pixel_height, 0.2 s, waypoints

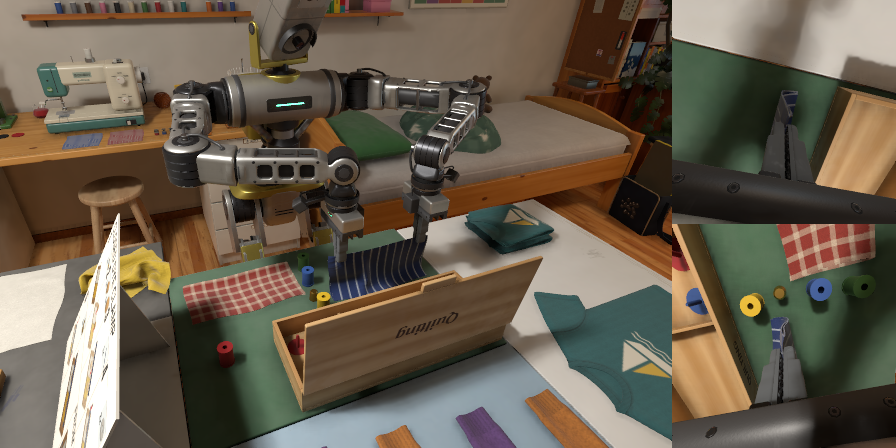R 23 536 729, 1 100 0, -40 0 92, 2. L 207 536 809, 1 100 0, 40 0 -92, 2. Base. Camera 648, 1 53 85, 100 -3 0

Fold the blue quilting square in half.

R328257060500500502498 L402239061500500501498 B500500500
